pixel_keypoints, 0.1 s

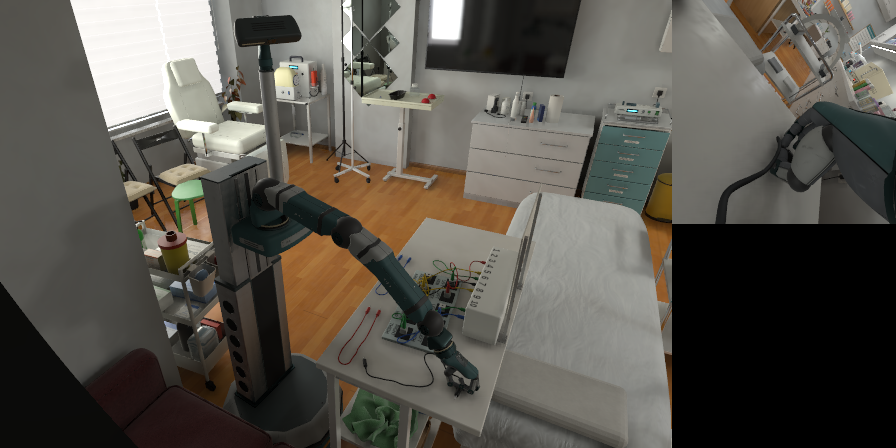R 368 494 1276, -4 93 37, 88 21 -43, 0, tips 18 35 106, 19 54 107, 7 44 70. Base. Camera 1915, -3 -87 -49

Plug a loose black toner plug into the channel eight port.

R629695512619747499626750501t500501500i500499501m500500500 B500500500
